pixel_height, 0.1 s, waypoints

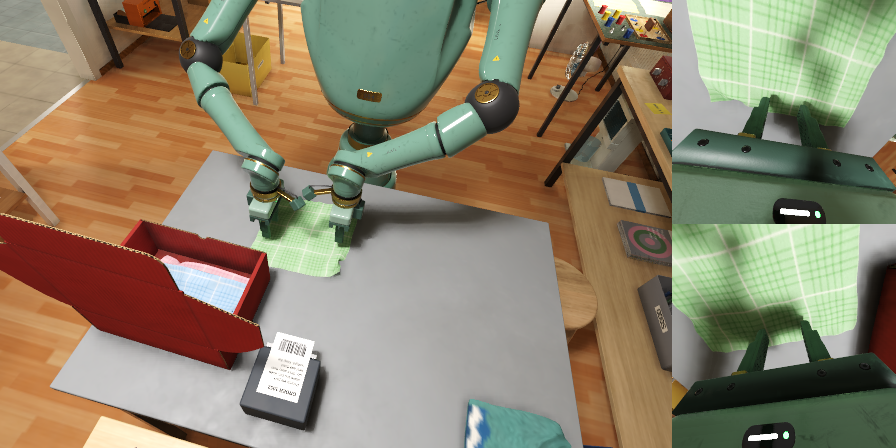R -121 753 580, -1 100 0, -25 0 -97, 46. L 60 744 563, 0 100 -1, 24 1 97, 40. Base. Camera 784, 5 79 62, 100 -6 0

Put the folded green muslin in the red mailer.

R274223024500499500494 L336233025500500500500 B500501500
